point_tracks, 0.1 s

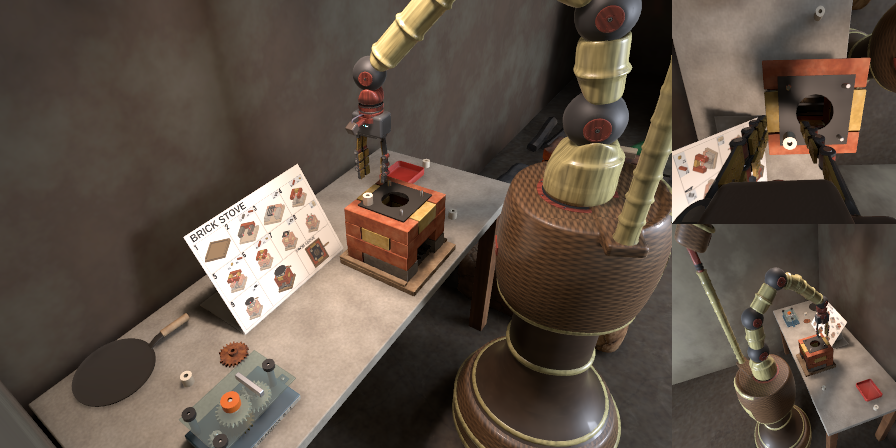R 104 -143 1313, 8 80 59, 79 31 -53, 54. Base. Camera 949, -9 -80 -59
0: (371.1, 131.8, 1.242)
1: (361.8, 168.2, 1.333)
2: (383.9, 174.8, 1.294)
base: (0.000, 0.000, 0.000)

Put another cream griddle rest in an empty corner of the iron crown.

0: (378.3, 124.6, 1.288)
1: (369.0, 160.4, 1.377)
2: (390.8, 166.3, 1.339)
